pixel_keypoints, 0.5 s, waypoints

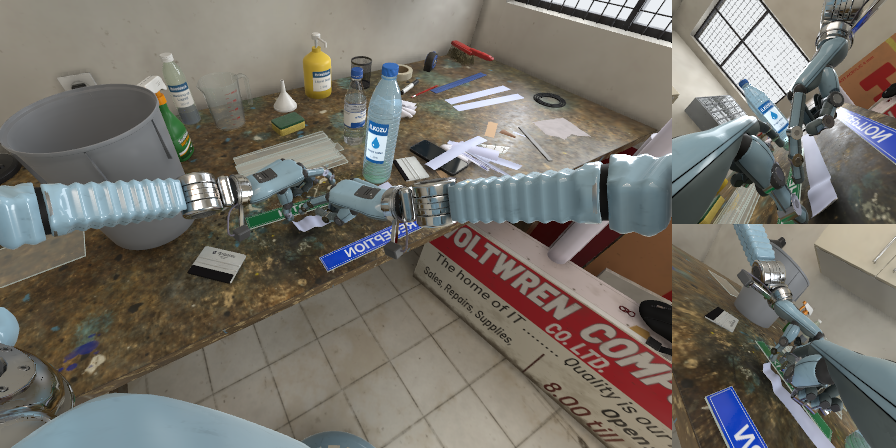R -4 -2 637, -12 58 80, -81 -53 27, 0, tips 35 119 86, 32 167 128, 6 62 69, -9 58 63, -21 57 57. L -60 -60 675, 28 46 84, -74 66 -12, 70, tips 17 -26 127, 16 -155 127, 7 -69 82, -9 -63 71, -21 -61 63. Head 17 49. Camera 1436, 0 -66 -75

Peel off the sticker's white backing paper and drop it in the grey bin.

R506438495502499496495492496t500500500i500500500m500499500r500500500l500500500 L452416509458484507489443509t500503499i501499500m500501500r499500499l501500500
